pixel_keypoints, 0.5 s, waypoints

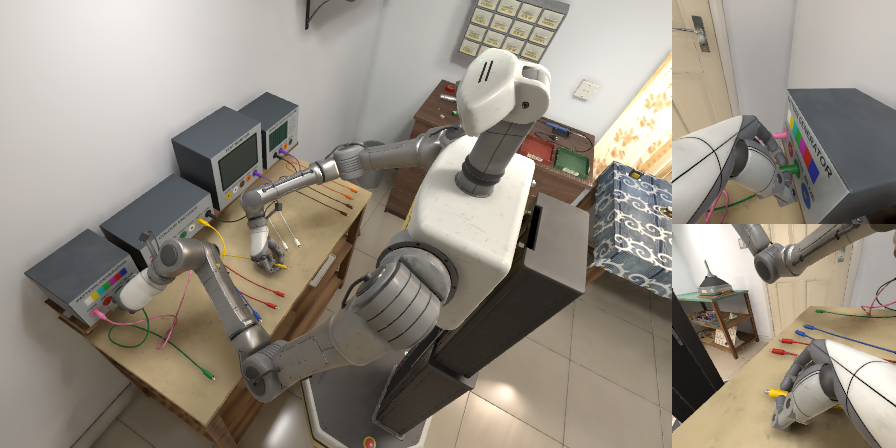R -184 140 1155, 50 67 54, -29 72 -63, 0, tips 18 38 122, 19 63 124, 7 47 80, -11 44 71. L -543 180 900, -62 21 76, 44 -71 56, 0, tips 18 -39 122, 19 -63 123, 7 -48 68, -11 -47 61. Base. Camera 1744, 13 -64 -76

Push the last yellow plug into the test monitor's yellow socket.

R421518491444555486443558492t501511496i502489494m500500497r500500497 L298598483295595489286608484t499504499i500496499m500500502r500501501 B500500500
